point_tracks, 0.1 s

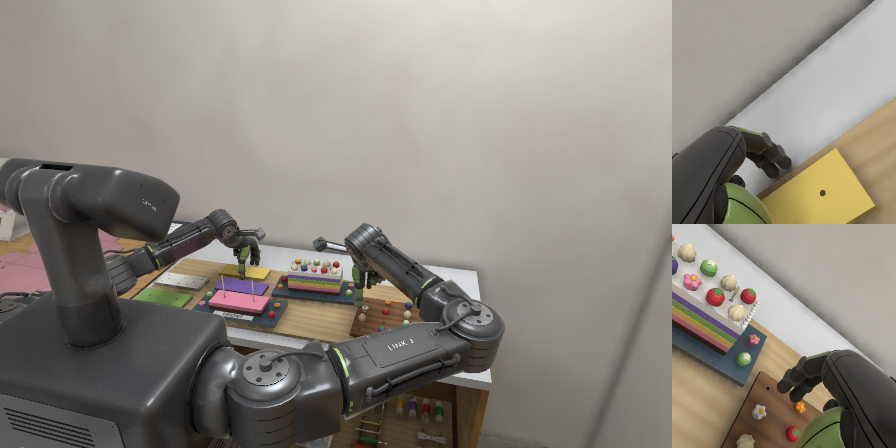R 67 173 1027, -1 91 42, 24 -40 88, 69, tips 15 4 125, 24 89 125, 6 89 126, -10 40 66, -21 39 60. L -271 136 1270, -1 91 42, -24 40 -88, 69, tips 15 -5 125, 24 -89 126, 7 -89 126, -10 -40 66, -22 -39 59. Base. Camera 1536, 1 -91 -42
0: (363.6, 249.6, 0.977)
1: (358.4, 301.9, 0.987)
2: (365.0, 282.3, 1.066)
3: (0.015, 0.004, 0.125)
4: (0.024, 0.089, 0.125)
5: (0.006, 0.089, 0.126)
6: (-0.010, 0.040, 0.066)
7: (-0.021, 0.039, 0.060)
10: (244.7, 232.2, 1.220)
11: (241.5, 274.3, 1.231)
12: (253.7, 260.0, 1.309)
13: (0.015, -0.005, 0.125)
14: (0.024, -0.089, 0.126)
15: (0.007, -0.089, 0.126)
16: (-0.010, -0.040, 0.066)
17: (-0.022, -0.039, 0.059)
base: (0.000, 0.000, 0.000)

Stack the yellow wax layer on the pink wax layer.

0: (363.6, 249.6, 0.976)
1: (358.4, 301.8, 0.987)
2: (365.0, 282.3, 1.066)
3: (0.015, 0.005, 0.125)
5: (0.006, 0.090, 0.126)
6: (-0.010, 0.040, 0.065)
7: (-0.021, 0.039, 0.059)
10: (244.5, 232.8, 1.219)
11: (241.7, 274.9, 1.230)
12: (252.9, 260.6, 1.308)
14: (0.024, -0.090, 0.126)
17: (-0.021, -0.039, 0.059)
